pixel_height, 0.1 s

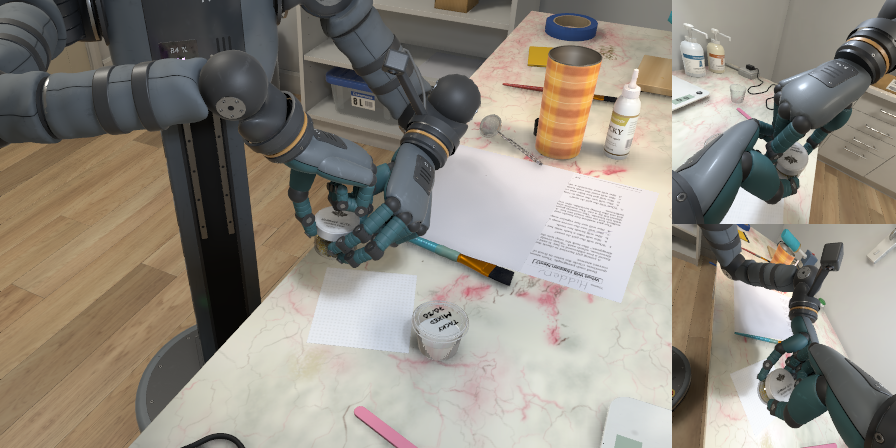R -10 465 644, -1 100 0, 91 0 41, 27, tips 18 20 124, 14 79 125, 6 43 65, -10 40 58, -21 40 53. L -6 486 646, -79 60 -14, -18 0 98, 42, tips 15 -18 124, 24 -75 126, 7 -75 125, -10 -42 56, -22 -41 51. Camera 594, -1 59 81, 100 2 0

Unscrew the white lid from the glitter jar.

R335220130500453500486t499530491i505465490m500501498r500501499l500501499 L337235108500500500485t502474493i499512498m499512497r500500500l500500500
